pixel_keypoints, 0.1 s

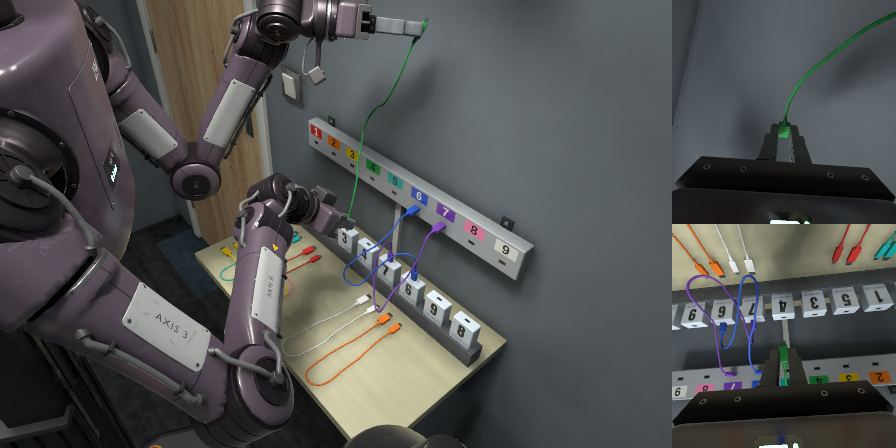R 20 -6 951, 61 19 77, -62 -50 61, 11. L 121 -305 740, 99 9 7, -3 -37 93, 15. Base. Camera 796, 0 -77 -63

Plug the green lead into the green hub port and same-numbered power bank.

R476484524518500524512493517 L499190526571211515572212535 B500500500
